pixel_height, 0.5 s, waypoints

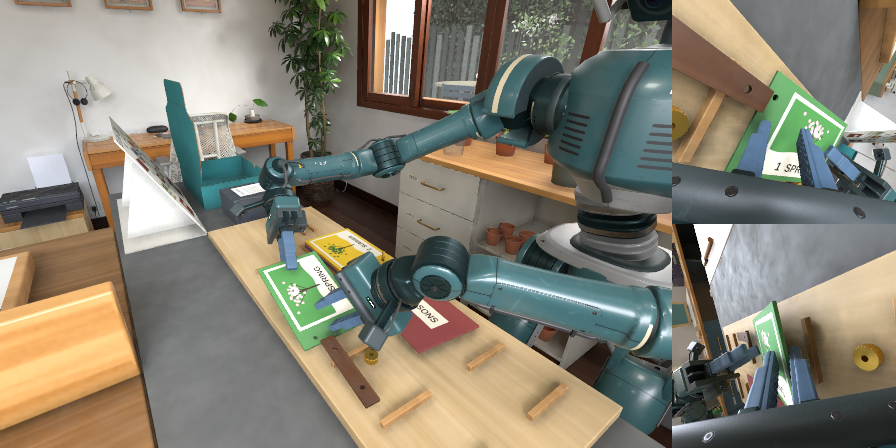R -91 354 570, 19 60 -78, -34 78 52, 14. L -14 368 452, -65 65 40, -54 -76 35, 30. Base. Camera 423, -1 43 90, 100 1 0

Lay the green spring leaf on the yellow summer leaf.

R288240121487500492486 L348301088500500500501
